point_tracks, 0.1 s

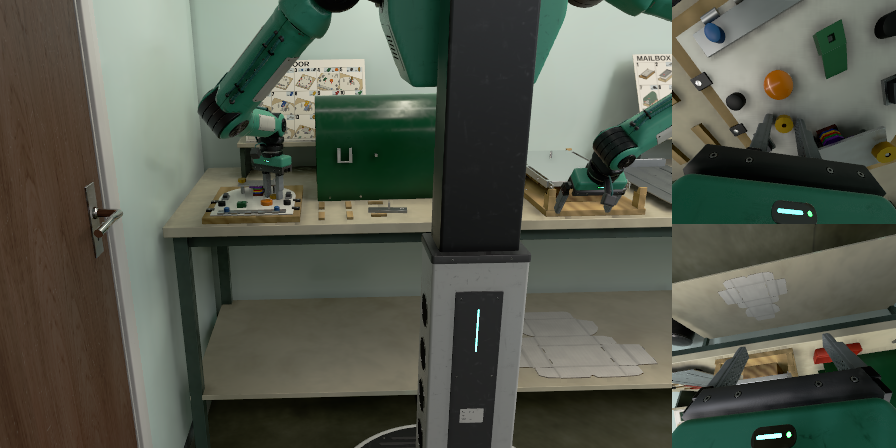R 596 -41 1453, 0 58 82, -100 2 -1, 110. L -187 -88 1809, 1 95 32, -83 -17 54, 35. Base. Camera 532, -1 -95 -32
0: (599.8, 174.0, 1.355)
1: (608.9, 205.5, 1.454)
2: (555.3, 206.6, 1.453)
10: (270.7, 154.3, 1.771)
11: (265.5, 192.4, 1.824)
12: (279.7, 195.0, 1.794)
base: (0.000, 0.000, 0.000)

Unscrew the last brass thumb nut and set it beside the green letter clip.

0: (599.8, 174.0, 1.355)
1: (608.9, 205.4, 1.454)
2: (555.2, 206.6, 1.453)
10: (270.7, 153.1, 1.770)
11: (265.5, 191.2, 1.823)
12: (279.7, 193.8, 1.793)
